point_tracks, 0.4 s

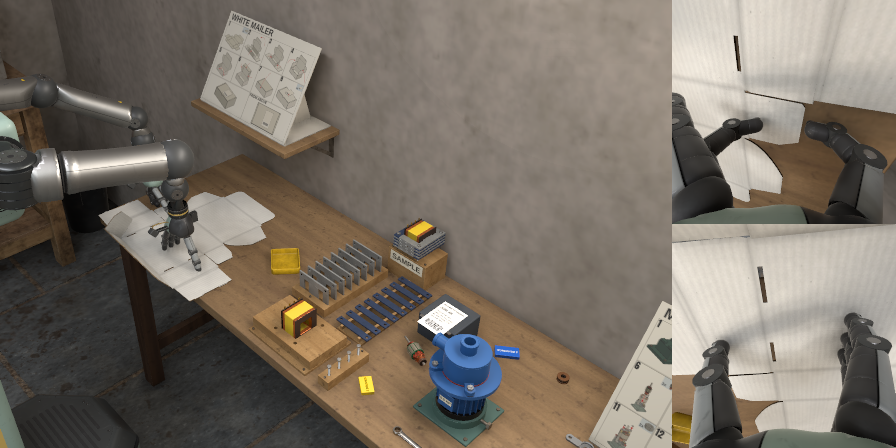R -455 91 2176, -1 82 58, -66 -44 60, 126, tips 0 -76 145, 23 74 147, 0 74 146, -23 74 146. L -569 -51 2384, 17 91 38, -64 -19 74, 44, tips 0 31 128, 23 -103 129, 0 -30 131, -23 -103 129. Base. Camera 2160, 2 -81 -58
0: (178.5, 220.4, 2.107)
1: (196.3, 264.8, 2.132)
2: (170.0, 242.1, 2.220)
3: (0.000, -0.076, 0.145)
4: (0.023, 0.074, 0.147)
5: (0.000, 0.074, 0.146)
6: (-0.023, 0.074, 0.146)
10: (151.8, 173.4, 2.338)
11: (157.0, 205.9, 2.408)
12: (166.0, 209.3, 2.361)
13: (0.000, 0.031, 0.128)
14: (0.023, -0.103, 0.129)
15: (0.000, -0.030, 0.131)
16: (-0.023, -0.103, 0.129)
base: (0.000, 0.000, 0.000)

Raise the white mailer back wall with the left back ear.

0: (177.6, 223.2, 2.118)
1: (196.1, 267.4, 2.136)
2: (170.6, 246.6, 2.229)
3: (0.000, -0.073, 0.146)
4: (0.023, 0.071, 0.148)
5: (0.000, 0.074, 0.147)
6: (-0.023, 0.071, 0.147)
10: (153.4, 174.8, 2.335)
11: (158.5, 207.5, 2.404)
12: (167.7, 210.9, 2.356)
13: (0.000, 0.032, 0.129)
16: (-0.023, -0.102, 0.130)
base: (0.000, 0.000, -0.001)
